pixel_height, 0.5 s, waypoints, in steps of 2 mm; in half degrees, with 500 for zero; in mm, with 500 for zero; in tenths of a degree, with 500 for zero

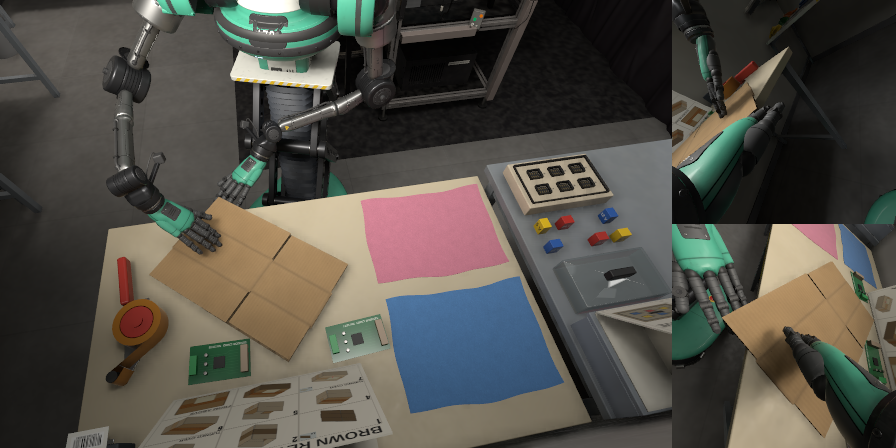R -412 882 505, -27 96 6, 93 27 -25, 28, tips 56 104 74, 27 141 101, 4 154 101, -18 145 97, -40 121 88. L -286 967 690, -12 98 -14, 66 18 73, 29, tips 56 -104 74, 27 -144 97, 5 -153 102, -18 -145 98, -39 -120 89. Base. Camera 1711, 0 86 51, 100 0 0

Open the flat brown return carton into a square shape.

R182229412501499502496t500500500i500503496m505493507l500501498 L243190377500500500499t500501500i500500500m500499499r500501500l500498497
